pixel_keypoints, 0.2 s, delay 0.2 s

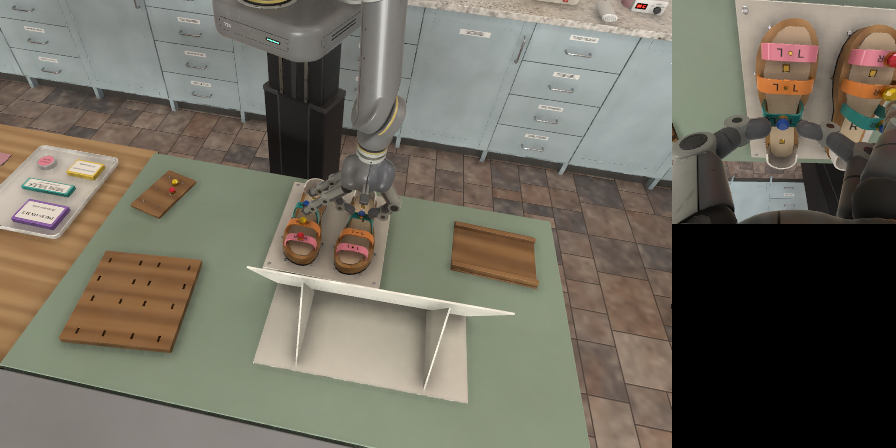R 58 -24 1030, -7 66 75, -98 -19 7, 28, tips 0 -27 158, 30 122 159, 0 25 160, -30 122 160. Base. Camera 847, 6 -66 -75

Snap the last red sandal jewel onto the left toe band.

R524409487530471488507465488t500500500i500503497m500500500r500503498 B500500500
